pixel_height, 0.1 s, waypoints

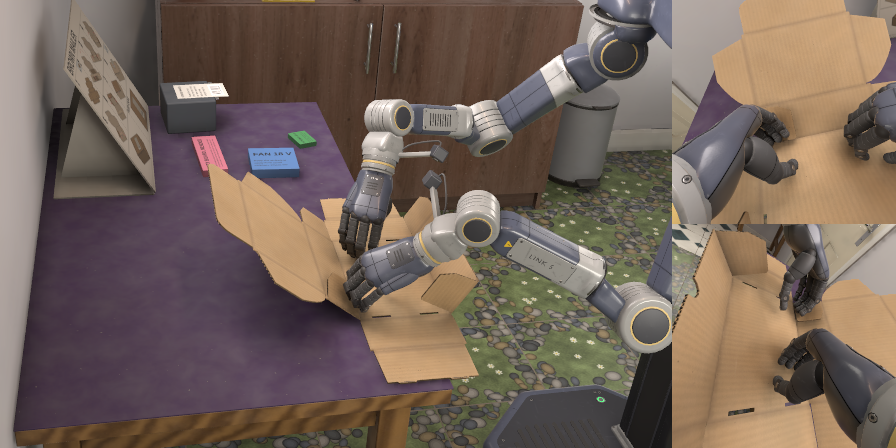R 122 859 1365, 0 100 0, -27 0 -96, 19, tips 16 33 123, 20 66 124, 4 68 124, -13 71 122, -28 73 110. L 115 844 1225, -15 89 43, 94 0 33, 36, tips 15 -21 124, 21 -72 125, 4 -73 125, -13 -73 122, -28 -75 109. Base. Camera 876, 3 51 86, 100 -7 0

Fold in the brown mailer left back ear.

R371248016501501500505t500495501i500503501m500502501l500501500 L381281046501501500531t500518500i500482500m501479499r500483500l500483499 B500500500
